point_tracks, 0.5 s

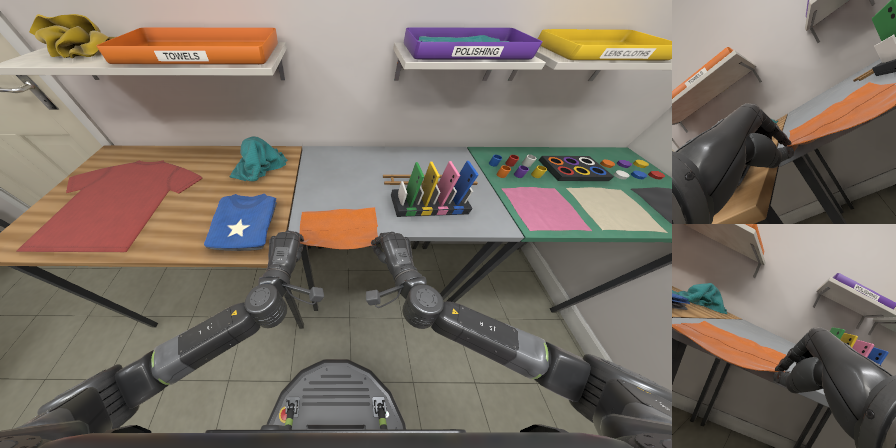R 113 55 645, -28 -7 96, 1 -100 -7, 0, tips 15 37 125, 19 47 124, 6 45 63, -10 43 56, -22 42 51. L -102 51 650, 14 -8 99, 0 100 8, 0, tips 15 -38 125, 16 -52 126, 7 -45 63, -10 -43 56, -22 -42 51. Base. Head 0 47. Camera 564, 0 -63 -78
0: (396.7, 249.9, 0.530)
1: (374.1, 245.5, 0.645)
2: (374.2, 238.6, 0.644)
3: (0.015, 0.037, 0.125)
4: (0.019, 0.047, 0.124)
5: (0.006, 0.045, 0.063)
6: (-0.010, 0.043, 0.056)
7: (-0.022, 0.042, 0.051)
10: (284.9, 248.6, 0.531)
11: (299.8, 244.1, 0.651)
12: (299.7, 237.3, 0.649)
13: (0.015, -0.038, 0.125)
14: (0.016, -0.052, 0.126)
15: (0.007, -0.045, 0.063)
16: (-0.010, -0.043, 0.056)
17: (-0.022, -0.042, 0.051)
base: (0.000, 0.000, 0.000)
head: (-0.001, 0.822)

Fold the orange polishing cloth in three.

0: (400.5, 258.1, 0.500)
1: (376.2, 253.8, 0.616)
2: (376.2, 246.5, 0.615)
3: (0.016, 0.049, 0.121)
4: (0.019, 0.036, 0.120)
6: (-0.010, 0.042, 0.056)
7: (-0.022, 0.041, 0.051)
10: (281.9, 255.3, 0.503)
11: (298.0, 251.1, 0.623)
12: (298.0, 243.9, 0.622)
13: (0.016, -0.052, 0.121)
14: (0.019, -0.039, 0.120)
16: (-0.011, -0.042, 0.057)
